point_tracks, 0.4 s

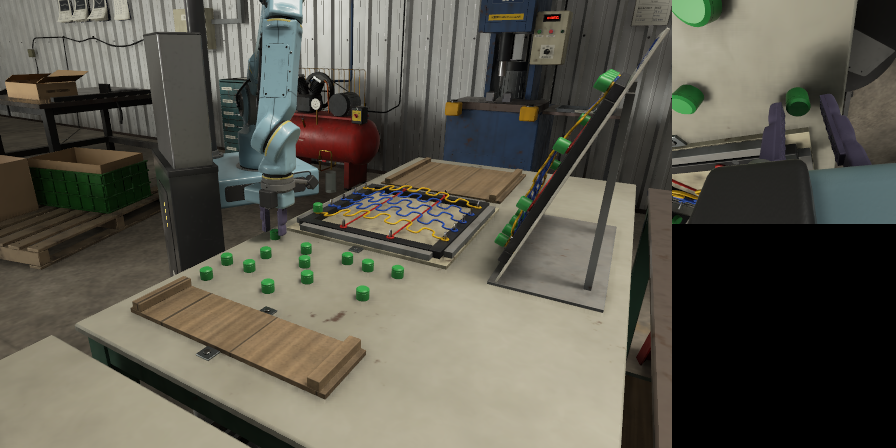R -118 10 977, 0 93 36, -85 -19 49, 32. Base. Camera 375, 0 -93 -36
0: (276.6, 172.7, 0.934)
1: (289.0, 230.3, 0.964)
2: (269.5, 225.5, 0.990)
base: (0.000, 0.000, 0.000)

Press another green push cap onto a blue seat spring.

0: (276.8, 175.3, 0.938)
1: (289.1, 232.6, 0.967)
2: (269.7, 227.8, 0.993)
